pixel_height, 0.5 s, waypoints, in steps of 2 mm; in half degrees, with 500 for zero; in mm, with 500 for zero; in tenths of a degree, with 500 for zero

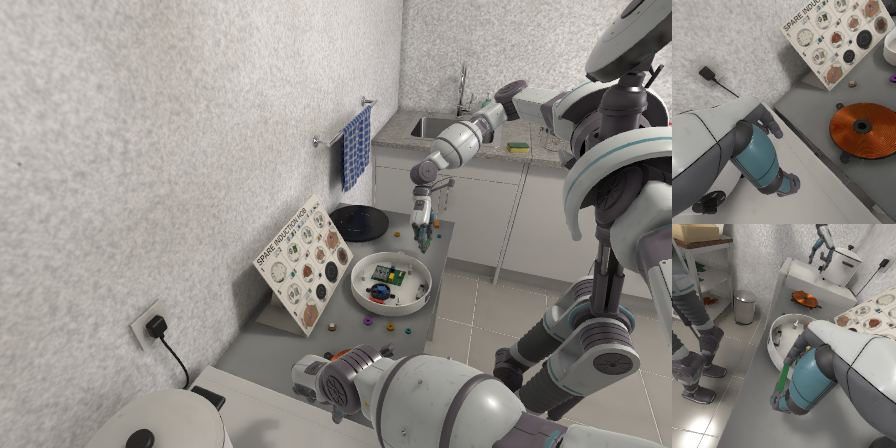R 298 818 1076, 19 98 -10, -51 1 -86, 34, tips 21 21 153, 21 95 154, 9 55 78. L -66 747 433, -1 100 0, 77 0 -63, 50, tips 21 -10 153, 21 -106 155, 8 -54 93. Base. Camera 1702, -2 56 83, 100 4 0

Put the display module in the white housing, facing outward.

R421272439500486500484t501518497i502482497m500500500 L318400477500500500499t500500500i500500500m500500499 B500500500
